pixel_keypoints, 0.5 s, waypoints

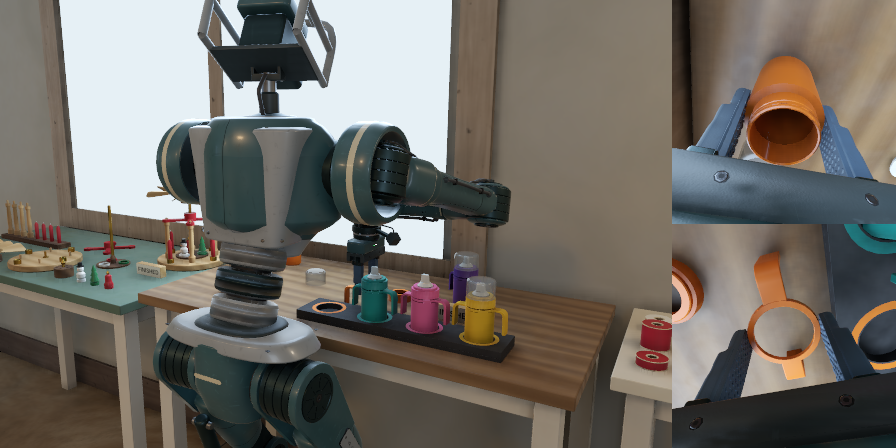R 73 152 1430, -1 98 20, -52 17 -84, 58. L -140 60 1836, 1 98 21, -53 19 -83, 56. Base. Camera 483, 0 -98 -19

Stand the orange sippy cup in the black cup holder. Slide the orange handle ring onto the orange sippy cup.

R542497509547563507534573511 L456452479450512481463506477 B500500500
